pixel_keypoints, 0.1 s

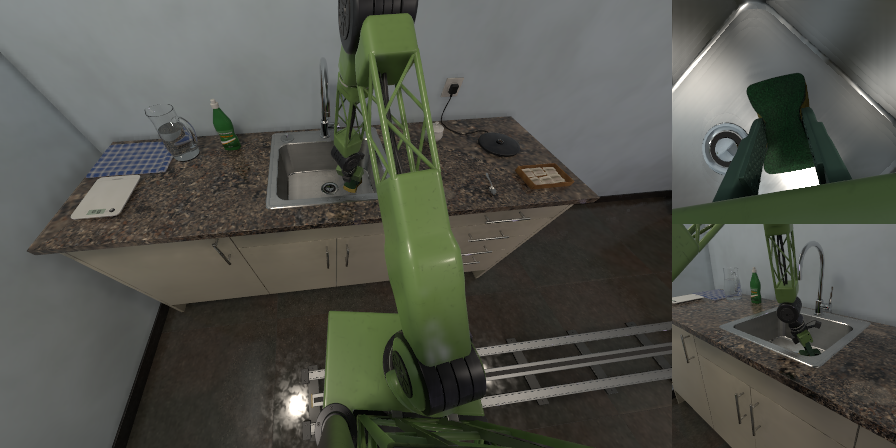R 83 -205 1089, 19 23 95, 89 36 -27, 39. Base. Camera 1569, 0 -59 -81

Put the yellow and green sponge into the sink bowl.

R513426526512440522521444526
